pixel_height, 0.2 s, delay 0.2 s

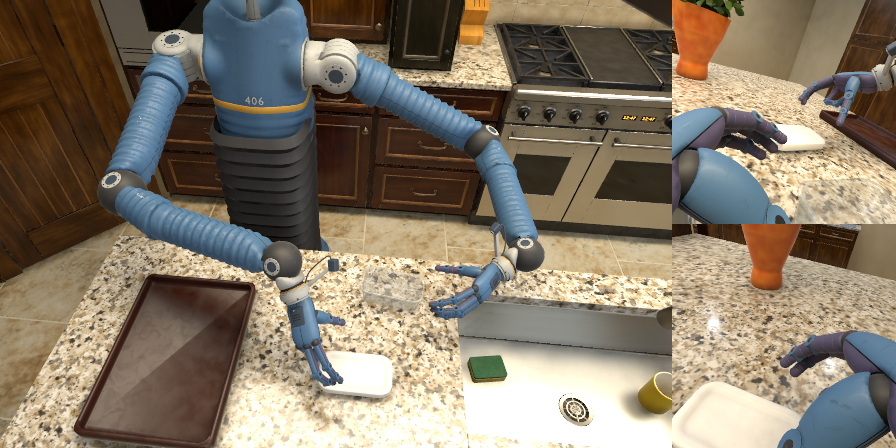R 7 919 498, 56 83 -5, -11 1 -99, 116, tips 15 -27 139, 24 111 142, 6 111 142, -9 31 71. L 254 934 679, -90 40 16, 24 16 96, 116, tips 15 27 139, 23 -111 142, 6 -111 142, -11 -112 137. Camera 1024, 0 72 69, 100 0 0

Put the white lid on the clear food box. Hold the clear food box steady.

R339351101500500501500t500500500i500500500r500500500 L436285090
